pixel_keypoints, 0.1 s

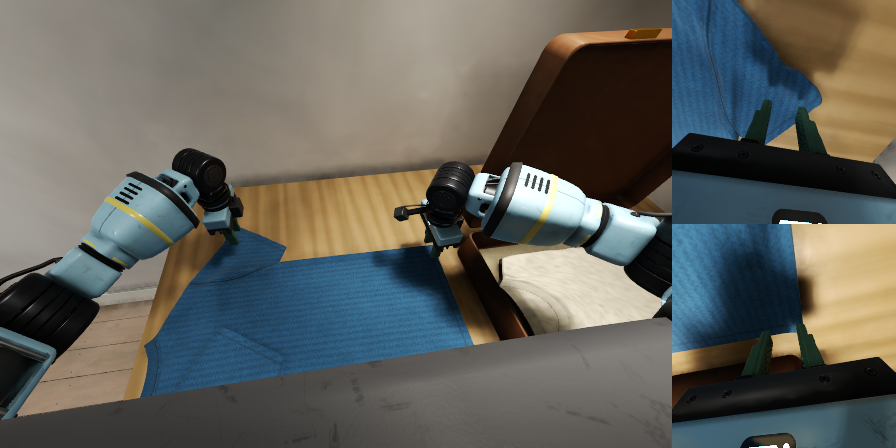R 239 55 641, 14 59 79, -15 -78 61, 33. L -260 25 660, 1 62 79, -14 -78 61, 32. Base. Head -8 52. Camera 1355, 0 -61 -79

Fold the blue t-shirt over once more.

R603487501 L381465502 B500500500
